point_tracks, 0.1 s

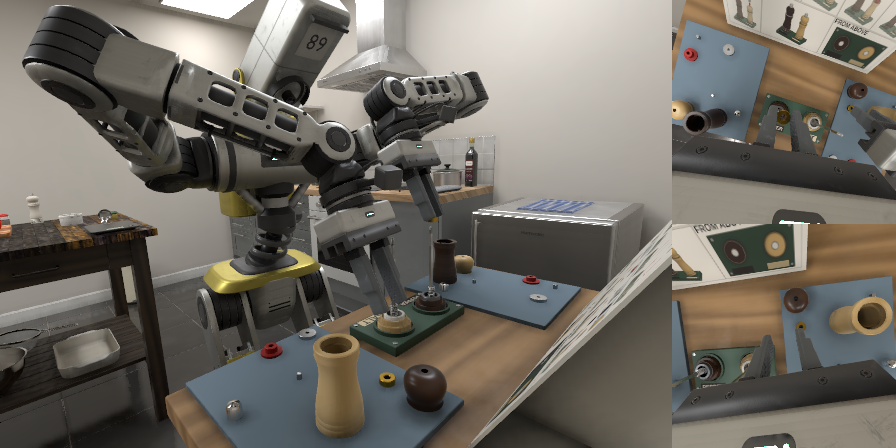R 66 94 448, 37 92 -11, -65 17 -74, 32. L 159 -21 587, 35 93 -11, -68 17 -72, 19. Base. Camera 284, -5 -98 -19
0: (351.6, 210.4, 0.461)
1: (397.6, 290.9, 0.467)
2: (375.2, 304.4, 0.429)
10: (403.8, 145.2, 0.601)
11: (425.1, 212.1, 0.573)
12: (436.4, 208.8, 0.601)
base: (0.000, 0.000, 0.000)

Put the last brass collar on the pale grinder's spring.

0: (353.4, 240.3, 0.451)
1: (399.5, 325.3, 0.449)
2: (371.1, 340.4, 0.416)
10: (403.5, 145.5, 0.602)
11: (425.3, 212.1, 0.576)
12: (435.0, 209.3, 0.599)
